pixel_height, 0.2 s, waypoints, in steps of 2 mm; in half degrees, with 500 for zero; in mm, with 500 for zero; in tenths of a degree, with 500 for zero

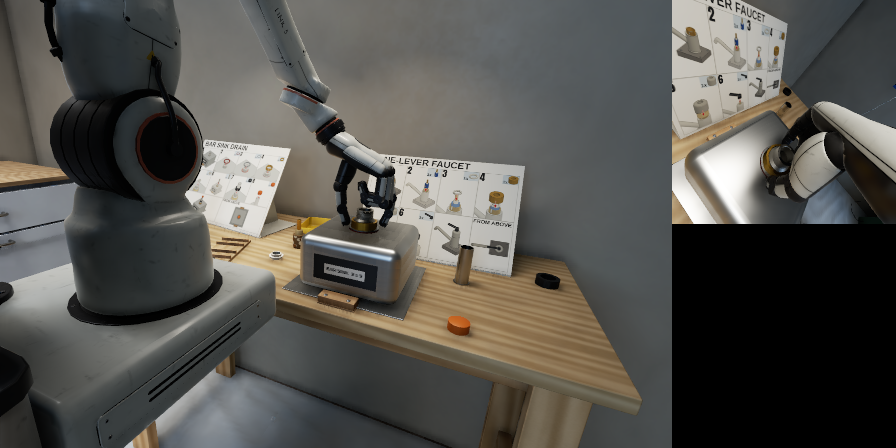R 76 210 740, 3 100 -1, 100 -3 -5, 41, tips 22 23 177, 21 108 178, 9 62 106, -14 57 94, -30 56 84. Base. Camera 1181, 1 29 96, 100 -5 0

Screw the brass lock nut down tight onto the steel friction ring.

R364217486500500500494t500504500i500495500m500500500r500500499l500500500 B500500500
